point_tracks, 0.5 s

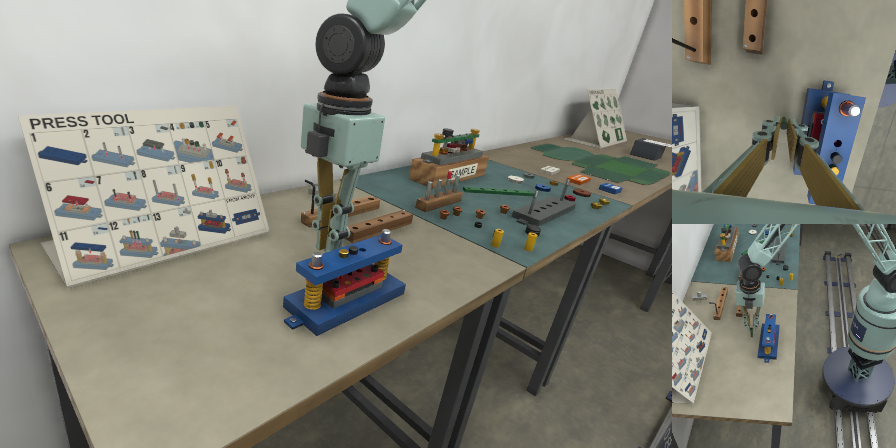R -12 29 811, -10 90 42, 66 38 -65, 14. Base. Camera 1292, 10 -90 -42
0: (335.3, 177.9, 0.761)
1: (322.9, 235.1, 0.822)
2: (334.6, 242.3, 0.800)
base: (0.000, 0.000, 0.000)

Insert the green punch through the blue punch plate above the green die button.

0: (337.3, 162.3, 0.749)
1: (325.6, 222.3, 0.807)
2: (335.1, 227.9, 0.790)
